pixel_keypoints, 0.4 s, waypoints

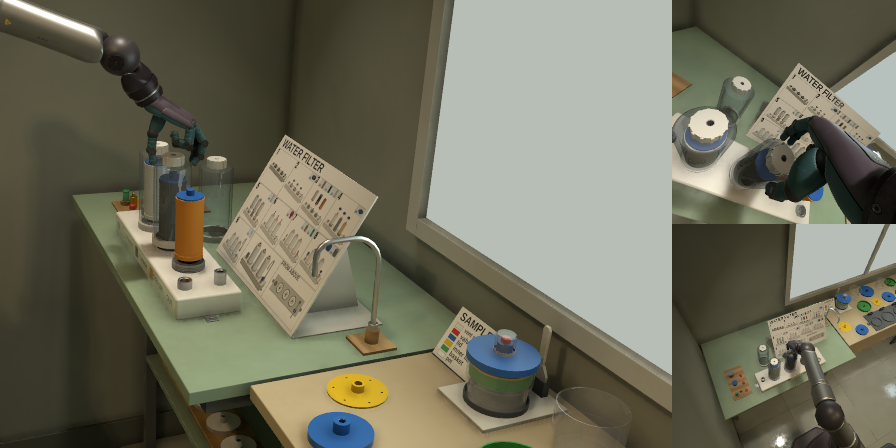R -330 -134 1717, -10 93 34, 92 -4 38, 67, tips 15 6 125, 23 88 125, 6 88 125, -10 40 64, -22 40 58. Base. Camera 744, 8 -93 -35

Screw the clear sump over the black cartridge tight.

R339311500330405488346390512t500501500i500501500m500500500r500500501l501499502 B500500500
